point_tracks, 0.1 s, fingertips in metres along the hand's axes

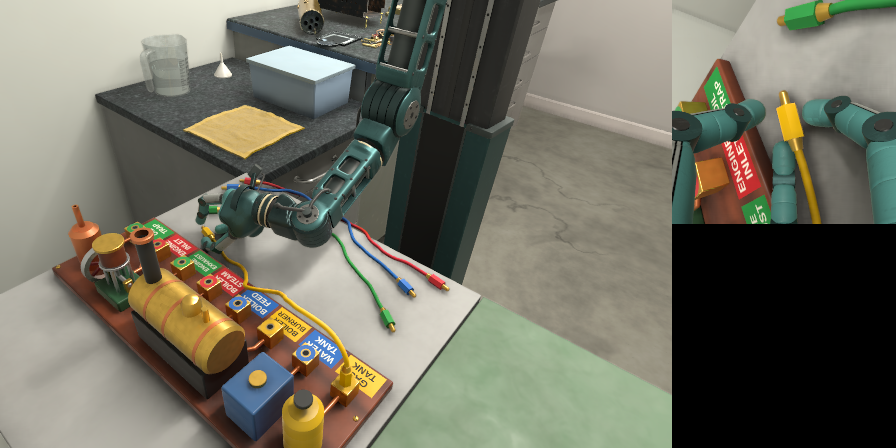R -250 11 888, -73 29 62, 55 79 28, 32, tips 0 -25 152, 21 12 152, -20 12 153. Base. Camera 581, 5 -79 -61
0: (246.2, 210.2, 0.814)
1: (201.2, 218.4, 0.880)
2: (217.5, 238.9, 0.895)
3 thumb: (0.000, -0.025, 0.152)
4 index: (0.021, 0.012, 0.152)
5 middle: (-0.020, 0.012, 0.153)
base: (0.000, 0.000, 0.000)

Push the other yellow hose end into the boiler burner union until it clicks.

0: (245.0, 210.7, 0.815)
1: (201.4, 220.3, 0.883)
2: (215.6, 238.1, 0.896)
3 thumb: (0.000, -0.020, 0.152)
4 index: (0.017, 0.010, 0.152)
5 middle: (-0.015, 0.009, 0.153)
